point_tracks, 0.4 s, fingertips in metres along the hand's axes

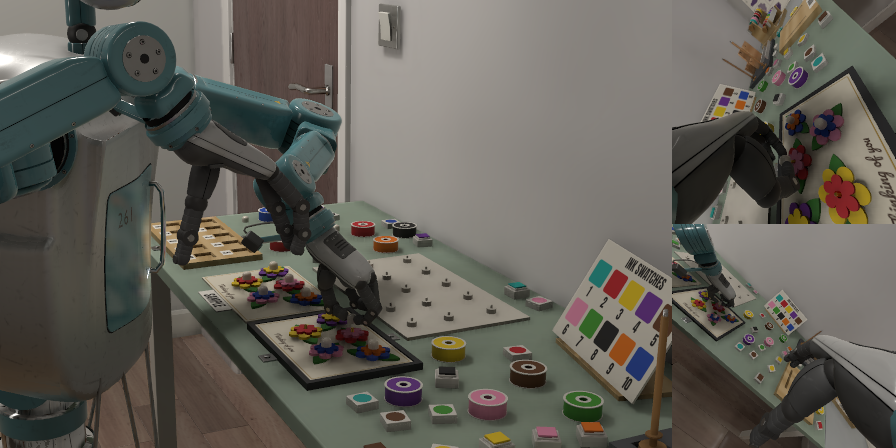R -99 23 1037, 0 96 27, 91 -11 40, 96, tips 15 -12 123, 21 106 124, 4 106 125. L 25 143 1468, 12 90 43, -81 -16 57, 4, tips 17 -32 106, 18 -58 108, 7 -43 72. Base. Camera 564, 0 -96 -27
0: (234.6, 128.6, 1.005)
1: (182.2, 252.4, 1.014)
2: (290.8, 238.7, 1.060)
3 thumb: (0.015, -0.012, 0.123)
4 index: (0.021, 0.106, 0.124)
5 middle: (0.004, 0.106, 0.125)
10: (343.0, 248.4, 1.416)
11: (345.9, 320.6, 1.474)
12: (359.4, 324.2, 1.461)
13 thumb: (0.017, -0.032, 0.106)
14 index: (0.018, -0.058, 0.108)
15 middle: (0.007, -0.043, 0.072)
base: (0.000, 0.000, 0.000)

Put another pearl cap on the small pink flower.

10: (343.6, 252.6, 1.417)
11: (346.5, 324.6, 1.475)
12: (359.8, 328.3, 1.461)
13 thumb: (0.017, -0.033, 0.106)
14 index: (0.018, -0.058, 0.107)
